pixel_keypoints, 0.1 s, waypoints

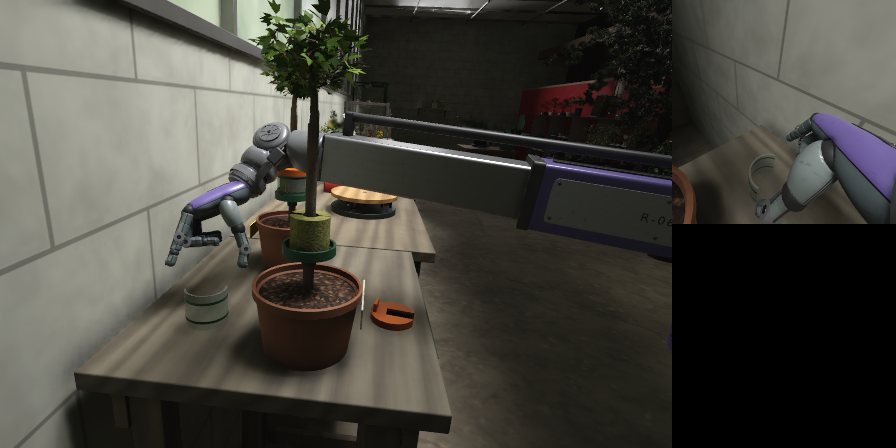R -198 55 598, 4 98 -19, -95 -2 -32, 58, tips 15 -5 122, 15 99 120, 6 36 87, -9 32 79, -18 32 70. Base. Camera 1180, 5 -96 -29

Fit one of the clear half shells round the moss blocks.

R367444503396552504340557501t500500500i500500500m500499499r500499499l500500500 B500500500
